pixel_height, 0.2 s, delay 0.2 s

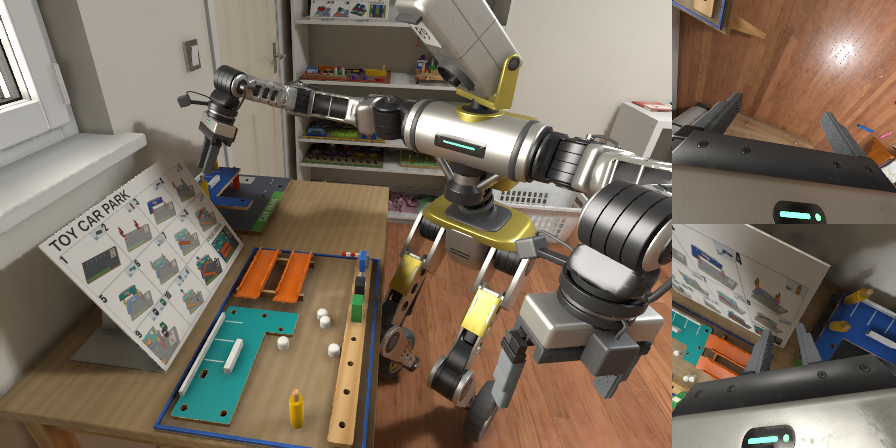R -312 380 898, -36 91 -22, -52 0 85, 33. L 244 372 278, 0 100 0, 99 0 11, 110. Base. Camera 613, 1 51 86, 100 -2 0

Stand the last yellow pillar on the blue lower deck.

R217195207496481505505 L553388241 B500500500
